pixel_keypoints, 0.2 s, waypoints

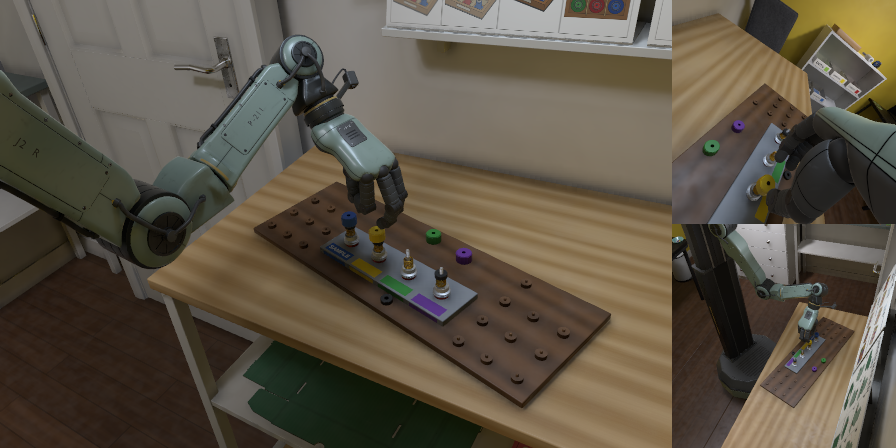R 63 -24 980, 12 81 57, 66 36 -66, 37, tips 19 28 148, 31 84 149, 8 84 150, -14 48 80. Base. Camera 1473, -12 -82 -57

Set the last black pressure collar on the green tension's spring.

R530380499517463512558492486t501462500i493540499m499469448r500500500 B500500500
